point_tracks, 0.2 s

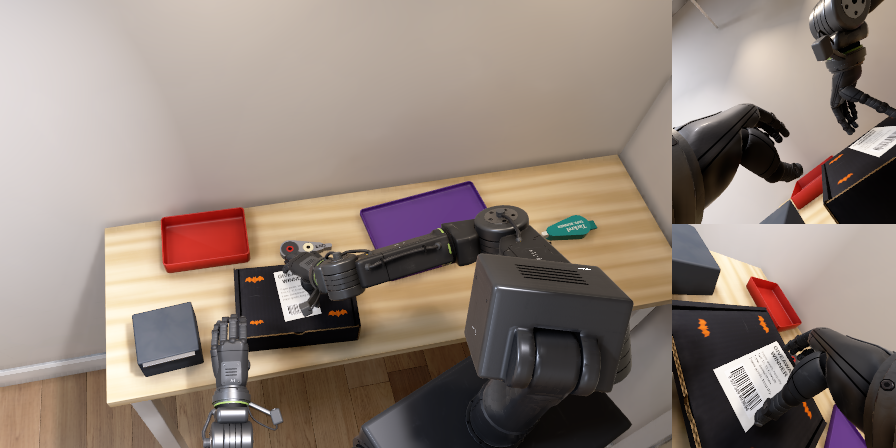R -71 126 1292, -7 52 85, -64 -68 37, 81, tips 13 -11 103, 17 88 105, 4 91 105, -11 88 103, -23 84 88. L -177 202 1171, -8 -41 91, 0 91 42, 40, tips 13 -13 105, 18 -65 105, 4 -65 105, -11 -66 102, -23 -68 92. Base. Camera 2054, 4 -55 -83
0: (301.8, 256.5, 1.190)
1: (315.7, 302.3, 1.273)
2: (285.5, 267.1, 1.310)
3: (0.013, -0.011, 0.103)
4: (0.017, 0.088, 0.105)
5: (0.004, 0.091, 0.105)
6: (-0.011, 0.088, 0.103)
7: (-0.023, 0.084, 0.088)
10: (235.8, 372.6, 1.063)
11: (240.6, 345.2, 1.184)
12: (238.6, 318.3, 1.159)
13: (0.013, -0.013, 0.105)
14: (0.018, -0.065, 0.105)
15: (0.004, -0.065, 0.105)
16: (-0.011, -0.066, 0.102)
17: (-0.023, -0.068, 0.092)
base: (0.000, 0.000, 0.000)

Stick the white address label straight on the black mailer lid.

0: (328.8, 245.8, 1.169)
1: (341.2, 293.2, 1.253)
2: (309.7, 257.7, 1.290)
3: (0.013, -0.009, 0.104)
5: (0.003, 0.088, 0.105)
6: (-0.011, 0.089, 0.103)
7: (-0.024, 0.086, 0.086)
10: (236.3, 372.7, 1.062)
11: (241.0, 345.3, 1.183)
12: (239.0, 318.4, 1.159)
17: (-0.024, -0.067, 0.092)
